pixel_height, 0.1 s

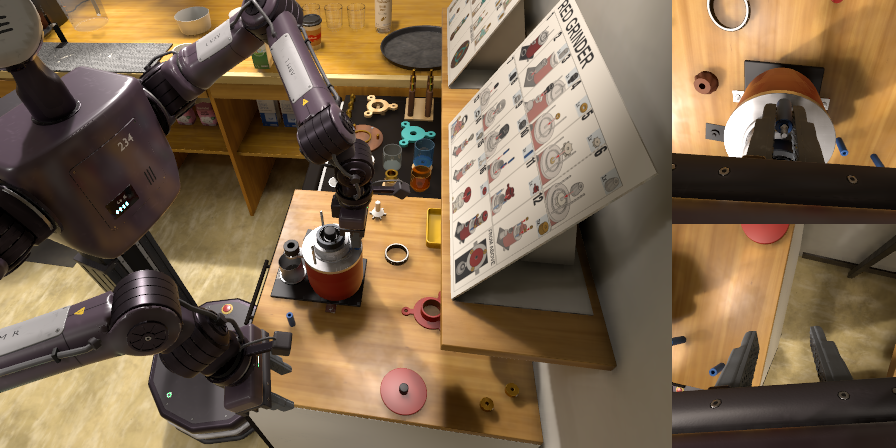R -131 659 231, 37 93 5, 14 0 -99, 47. L -6 684 544, 0 100 0, -16 0 -99, 14. Base. Camera 856, -6 76 65, 100 7 0

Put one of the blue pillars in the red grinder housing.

R283386197 L356238169500500500486 B500500500
